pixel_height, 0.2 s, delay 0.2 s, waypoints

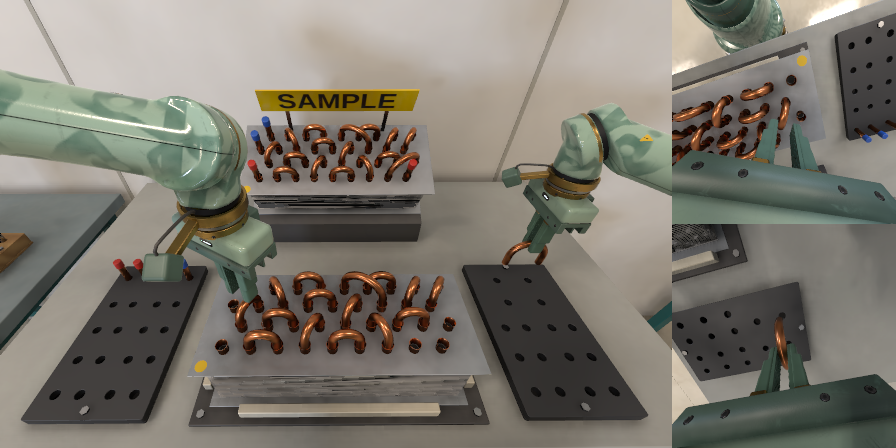R 369 396 407, 1 100 0, -1 0 100, 11. L -129 335 258, 0 100 1, -87 -1 50, 19. Base. Head 0 41. Camera 526, 0 65 76, 100 0 0

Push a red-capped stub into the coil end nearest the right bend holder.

R540224188499490500489 L206256222500517500502 B500501500
